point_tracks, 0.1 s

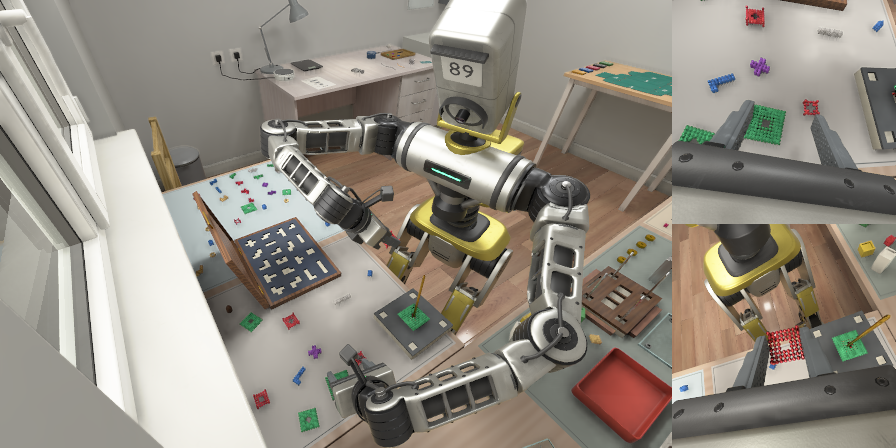R 126 29 797, 63 32 71, 45 59 -67, 37. L 27 310 704, -25 9 96, 93 -24 26, 68. Base. Camera 759, 0 -75 -66
0: (358.7, 218.8, 0.713)
1: (381.6, 228.1, 0.816)
2: (394.8, 242.9, 0.778)
10: (367.4, 393.0, 0.589)
11: (366.9, 363.0, 0.716)
12: (328.3, 378.0, 0.693)
base: (0.000, 0.000, 0.000)

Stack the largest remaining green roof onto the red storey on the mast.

0: (375.4, 230.0, 0.668)
1: (396.4, 238.5, 0.772)
2: (410.5, 251.7, 0.740)
10: (357.3, 397.4, 0.595)
11: (358.9, 367.3, 0.722)
12: (320.3, 381.9, 0.699)
